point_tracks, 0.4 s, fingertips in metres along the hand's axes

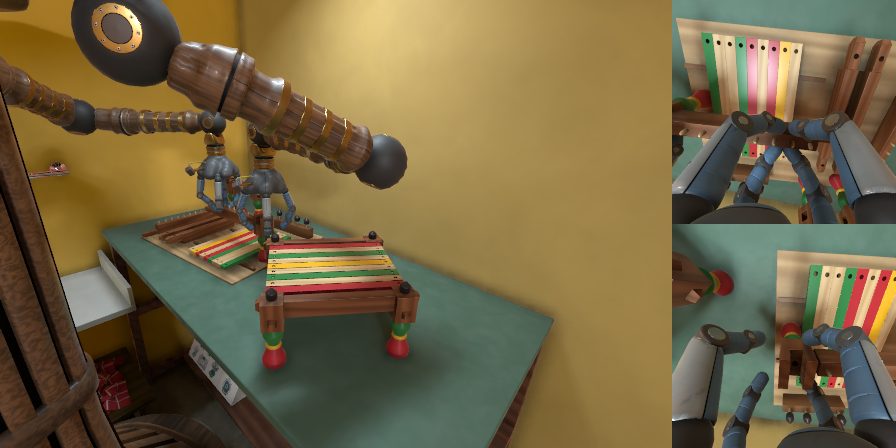R -216 2 1023, -3 93 36, -22 -36 91, 78, tips 0 -49 179, 49 0 179, 0 49 179, -48 0 179. L -394 -58 1135, 0 94 33, -96 9 -25, 24, tips 0 22 175, 18 8 174, -4 -21 174, -20 -8 174. Base. Camera 517, 3 -93 -37
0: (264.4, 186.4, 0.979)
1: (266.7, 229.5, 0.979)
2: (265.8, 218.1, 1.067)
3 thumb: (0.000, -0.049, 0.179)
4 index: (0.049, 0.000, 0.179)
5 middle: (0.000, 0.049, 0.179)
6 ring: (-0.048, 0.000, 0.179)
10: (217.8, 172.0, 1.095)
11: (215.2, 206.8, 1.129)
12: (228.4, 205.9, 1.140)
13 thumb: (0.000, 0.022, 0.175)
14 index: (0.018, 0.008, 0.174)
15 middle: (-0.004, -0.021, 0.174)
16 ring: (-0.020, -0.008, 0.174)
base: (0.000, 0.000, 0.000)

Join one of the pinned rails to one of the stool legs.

0: (263.9, 186.8, 0.978)
1: (266.0, 230.0, 0.977)
2: (265.6, 218.6, 1.066)
3 thumb: (0.000, -0.048, 0.179)
4 index: (0.049, -0.001, 0.179)
5 middle: (0.000, 0.048, 0.179)
6 ring: (-0.048, 0.000, 0.178)
10: (217.7, 171.9, 1.095)
11: (217.4, 206.6, 1.131)
12: (226.1, 205.9, 1.138)
13 thumb: (-0.001, -0.001, 0.161)
14 index: (-0.009, -0.009, 0.154)
15 middle: (0.009, 0.007, 0.155)
16 ring: (0.009, 0.013, 0.154)
